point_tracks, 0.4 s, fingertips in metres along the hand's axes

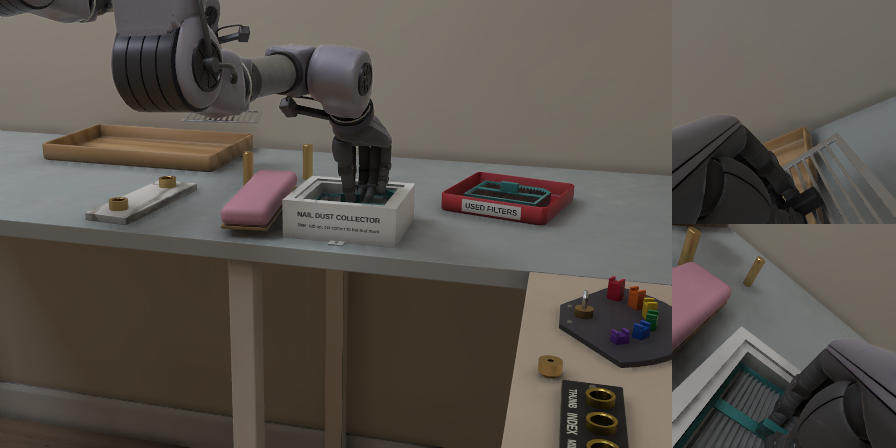R 25 -46 1302, 1 95 32, 28 -31 91, 2, tips 15 36 124, 21 53 125, 5 54 124, -11 49 122, -29 51 110. L -219 -222 1615, 6 92 39, 5 38 -92, 5, tips 15 -35 125, 21 -55 126, 5 -56 125, -11 -48 122, -29 -50 109. Base. Camera 395, 1 -96 -30
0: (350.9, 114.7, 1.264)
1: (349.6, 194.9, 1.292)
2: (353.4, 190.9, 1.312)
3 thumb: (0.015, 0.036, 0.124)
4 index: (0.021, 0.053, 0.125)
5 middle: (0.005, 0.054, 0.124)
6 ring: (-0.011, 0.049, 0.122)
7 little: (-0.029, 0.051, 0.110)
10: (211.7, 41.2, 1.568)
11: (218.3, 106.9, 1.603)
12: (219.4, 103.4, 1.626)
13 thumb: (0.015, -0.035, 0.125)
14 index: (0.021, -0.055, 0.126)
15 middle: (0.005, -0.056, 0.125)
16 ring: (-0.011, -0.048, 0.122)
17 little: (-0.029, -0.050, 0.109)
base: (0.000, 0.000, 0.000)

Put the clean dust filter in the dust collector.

0: (351.8, 127.1, 1.268)
1: (349.0, 206.9, 1.294)
2: (352.4, 203.4, 1.313)
3 thumb: (0.017, 0.052, 0.119)
4 index: (0.020, 0.046, 0.122)
5 middle: (0.005, 0.051, 0.123)
10: (211.5, 41.5, 1.568)
11: (218.2, 106.8, 1.605)
12: (219.0, 104.1, 1.623)
13 thumb: (0.020, -0.063, 0.113)
14 index: (0.019, -0.033, 0.116)
15 middle: (0.005, -0.046, 0.121)
17 little: (-0.028, -0.050, 0.109)
